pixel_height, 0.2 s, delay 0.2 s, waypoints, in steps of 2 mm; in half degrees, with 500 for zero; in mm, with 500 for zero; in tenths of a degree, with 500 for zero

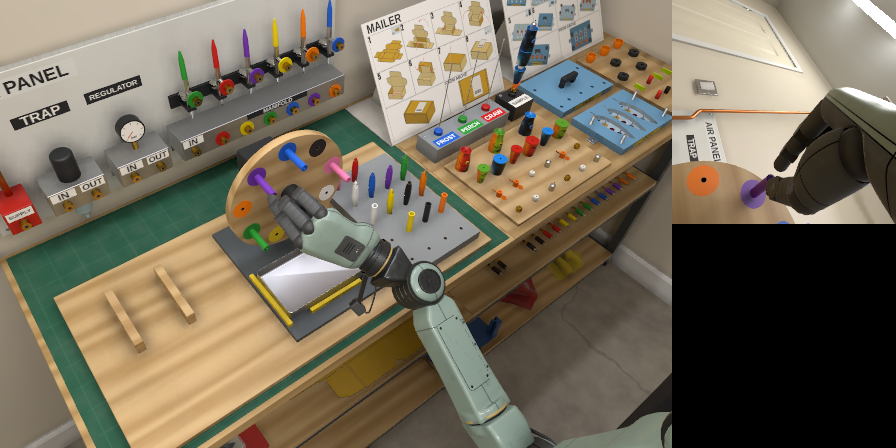R -71 673 648, -67 -5 74, -51 -70 -50, 1, tips 20 41 149, 22 69 151, 8 53 89, -13 48 80. Base. Camera 1732, 2 74 67, 100 -3 0

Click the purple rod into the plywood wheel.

R280202530500500500499t500508500i501492500m500500500r500500500 B500500500
